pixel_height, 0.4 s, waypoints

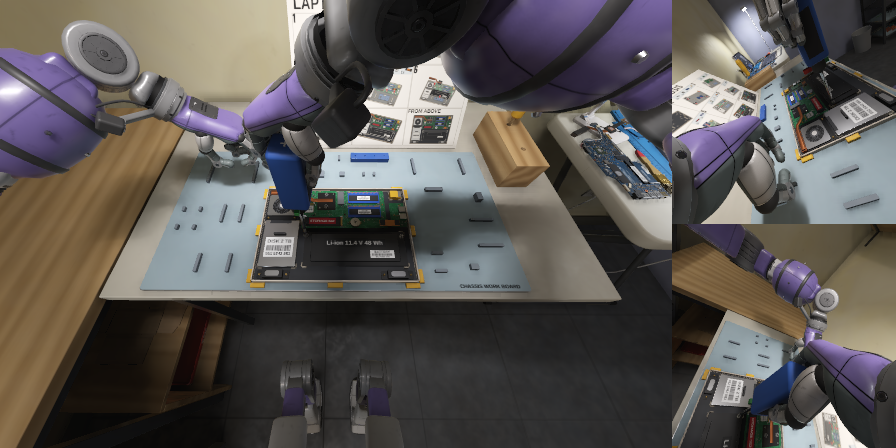R -57 228 212, 3 100 5, -90 1 43, 36, tips 16 21 125, 17 75 126, 2 70 126, -12 63 121. L -200 343 336, 0 100 0, -99 0 -17, 4, tips 17 -33 107, 18 -61 108, 7 -43 74, -10 -40 66. Base. Head 0 60. Camera 422, 0 87 50, 100 0 0

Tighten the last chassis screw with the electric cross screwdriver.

R293172194500500500485t502542483i503467488m503489496r500496498 L239165080500500500501t500500500i500500500m500500500r500500500 B500500500 E500500
